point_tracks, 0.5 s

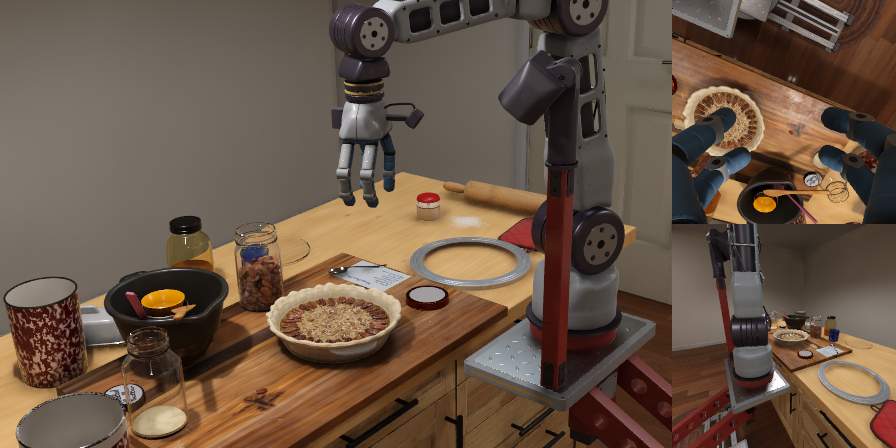R 51 -49 1439, 6 93 36, -33 35 -88, 71, tips 18 -48 147, 18 39 141, -18 39 141, -18 -39 141. Base. Camera 890, -5 -93 -37
0: (364.5, 116.8, 1.396)
1: (376.3, 182.5, 1.479)
2: (359.0, 201.2, 1.399)
3: (0.018, -0.048, 0.147)
4: (0.018, 0.039, 0.141)
5: (-0.018, 0.039, 0.141)
6: (-0.018, -0.039, 0.141)
base: (0.000, 0.000, 0.000)

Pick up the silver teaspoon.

0: (327.3, 123.3, 1.536)
1: (333.3, 185.6, 1.606)
2: (328.1, 196.7, 1.554)
3: (0.018, -0.030, 0.131)
4: (0.018, 0.022, 0.131)
5: (-0.018, 0.022, 0.131)
6: (-0.018, -0.022, 0.131)
